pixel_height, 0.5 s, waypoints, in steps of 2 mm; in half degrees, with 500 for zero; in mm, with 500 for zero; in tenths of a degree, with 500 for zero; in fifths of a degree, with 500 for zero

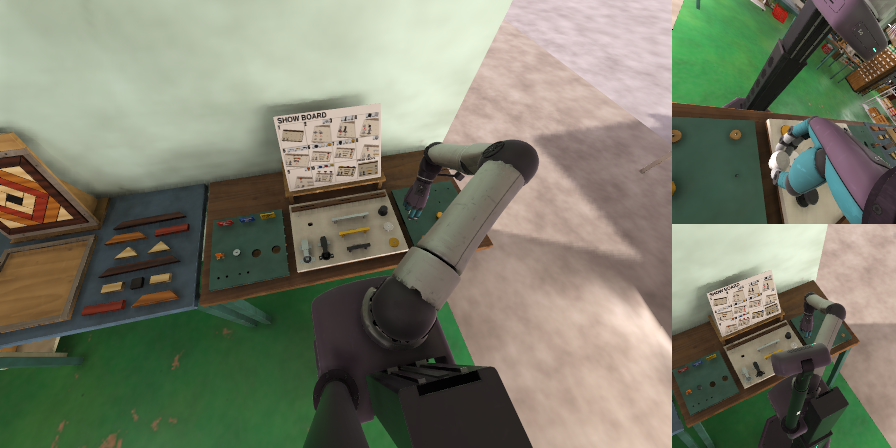R 309 775 495, 0 100 0, -42 0 -91, 24, tips 15 25 124, 24 64 126, 6 65 125, -10 42 56, -22 42 51. Base. Head -12 60. Camera 1751, 0 87 50, 100 0 0

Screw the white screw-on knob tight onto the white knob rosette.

R392219476500451500485t502518496i498490497m500493497r500500500l500500500
